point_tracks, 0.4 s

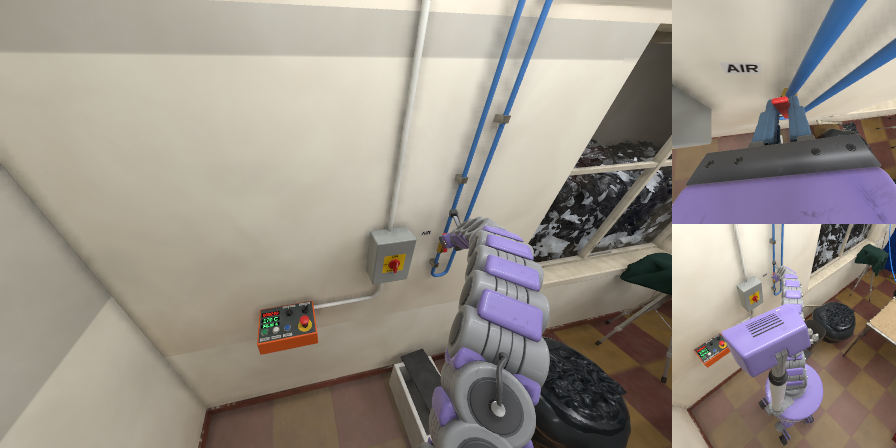R 449 65 919, 9 15 99, 93 -37 -3, 18. Base. Camera 1817, 0 -83 -55
0: (457.8, 236.2, 0.801)
1: (440.2, 240.5, 0.919)
2: (448.8, 237.1, 0.918)
base: (0.000, 0.000, 0.000)

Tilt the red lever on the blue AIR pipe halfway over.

0: (446.3, 241.7, 0.804)
1: (436.1, 243.1, 0.923)
2: (442.9, 238.7, 0.918)
